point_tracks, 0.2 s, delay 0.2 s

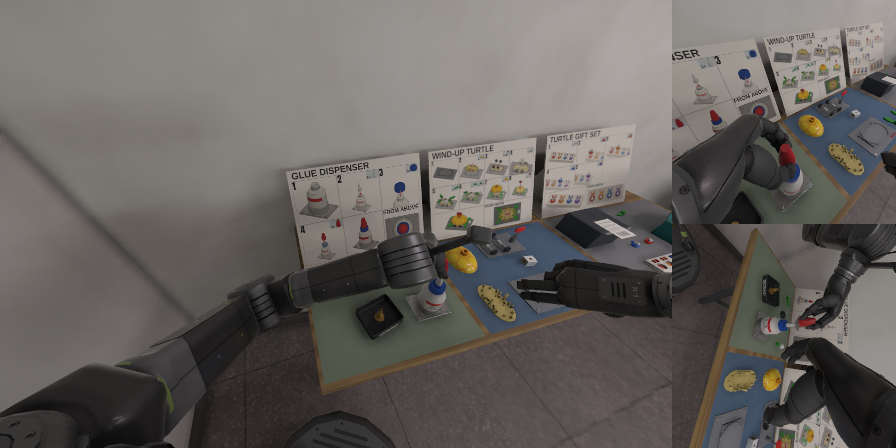R 417 137 424, 28 28 92, -94 -12 33, 80, tips 15 -1 124, 24 94 125, 7 94 125, -10 40 66, -21 39 59. L 235 97 500, 59 62 52, -5 67 -74, 20, tips 15 -30 124, 24 -63 124, 6 -66 126, -10 -43 56, -22 -42 51. Base. Camera 581, -2 -74 -67
0: (607.9, 296.8, 0.314)
1: (589.5, 301.7, 0.408)
2: (522.9, 289.6, 0.441)
3: (0.015, -0.001, 0.124)
4: (0.024, 0.094, 0.125)
5: (0.007, 0.094, 0.125)
6: (-0.010, 0.040, 0.066)
7: (-0.021, 0.039, 0.059)
10: (419.1, 234.8, 0.438)
11: (443.2, 274.0, 0.485)
12: (437.9, 259.5, 0.515)
13: (0.015, -0.030, 0.124)
14: (0.024, -0.063, 0.124)
15: (0.006, -0.066, 0.126)
16: (-0.010, -0.043, 0.056)
17: (-0.022, -0.042, 0.051)
base: (0.000, 0.000, 0.000)

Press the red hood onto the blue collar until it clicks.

0: (607.5, 296.3, 0.315)
1: (589.4, 301.6, 0.408)
2: (522.9, 289.6, 0.441)
5: (0.007, 0.095, 0.125)
6: (-0.010, 0.040, 0.065)
7: (-0.021, 0.040, 0.059)
10: (423.2, 235.2, 0.439)
11: (446.3, 271.8, 0.490)
12: (443.1, 262.5, 0.509)
13: (0.015, -0.046, 0.119)
14: (0.023, -0.058, 0.123)
15: (0.005, -0.055, 0.121)
16: (-0.011, -0.042, 0.056)
